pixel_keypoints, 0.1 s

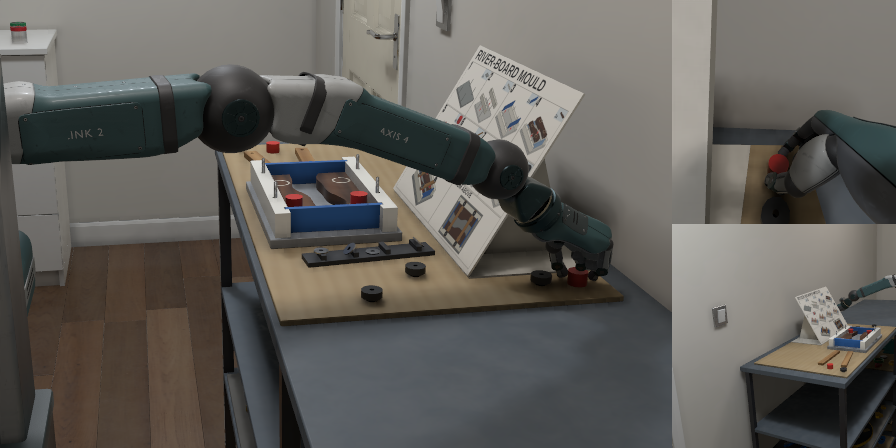R 343 66 1339, 11 65 75, 97 10 -24, 15, tips 15 26 125, 15 68 126, 6 43 74. Base. Camera 1405, 2 -94 -34

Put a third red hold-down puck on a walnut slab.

R746485500732567499747570501t500504500i500494500m500500500 B500500500
